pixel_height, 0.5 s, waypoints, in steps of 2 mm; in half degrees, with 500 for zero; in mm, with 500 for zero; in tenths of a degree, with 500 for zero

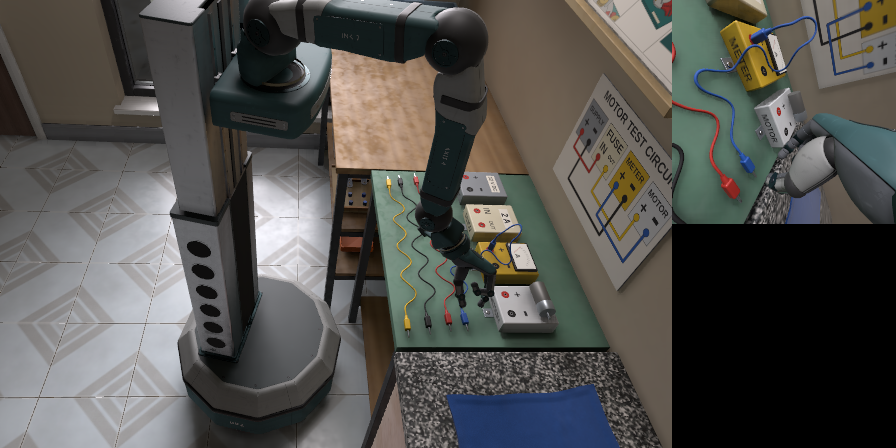R 378 892 626, 3 87 -49, 100 0 8, 14, tips 15 26 124, 15 67 125, 6 43 74. Base. Camera 1762, 6 73 68, 100 -8 0

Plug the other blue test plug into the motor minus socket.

R465315408500500499499t500500500i500500500m500500500 B500500500
